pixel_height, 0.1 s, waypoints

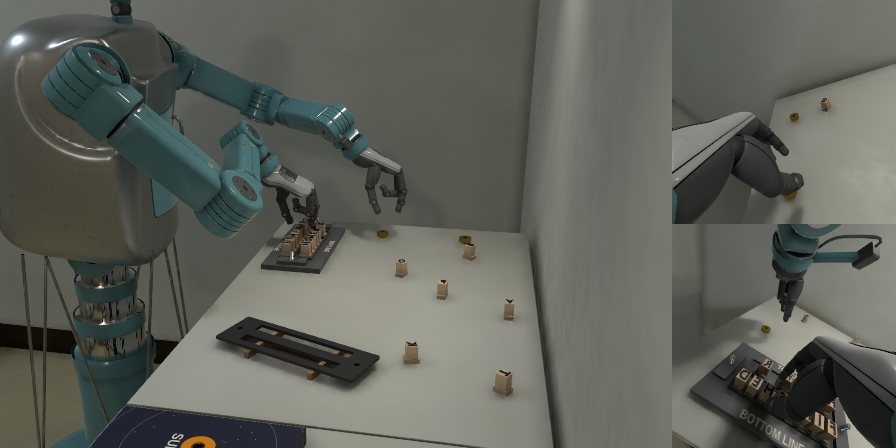R -80 502 1508, 6 96 26, 97 0 -23, 19, tips 15 24 124, 15 70 125, 7 45 66. L 115 482 1535, 7 96 -25, -96 0 -27, 19, tips 16 -23 124, 15 -71 126, 7 -43 74. Base. Camera 564, 0 32 95, 100 0 0

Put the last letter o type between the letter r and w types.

R312226071500500499501t500500500i500501500m499498508 L387206081t500500500i500500500m500500499 B501500500
